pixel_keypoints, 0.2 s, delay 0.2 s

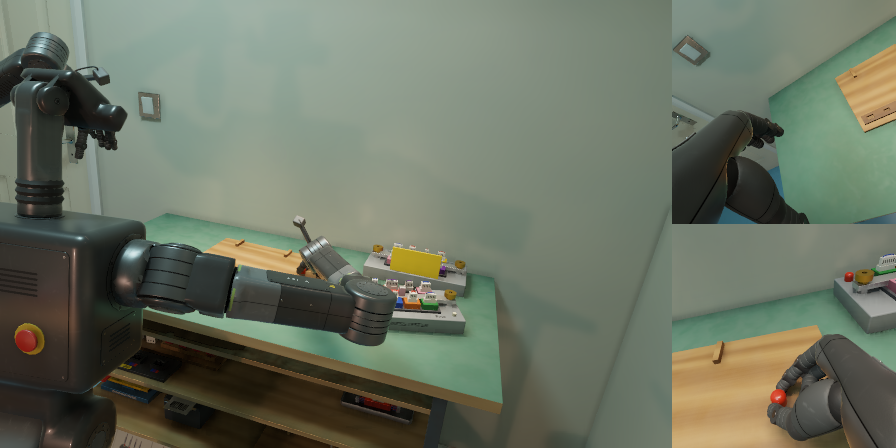R -92 129 1287, -57 46 68, 68 -20 71, 5, tips 15 33 124, 16 61 126, 6 45 65, -10 42 57, -22 42 52. L -549 -171 1031, -9 94 34, -14 32 -94, 96, tips 15 12 123, 21 -106 124, 4 -106 125, -13 -107 122, -28 -104 102. Base. Camera 598, 9 -94 -34

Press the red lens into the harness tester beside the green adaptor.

R491543502465570504469568499t500504499i500496500m500500500r500500501l500500500 L257307500 B500500500
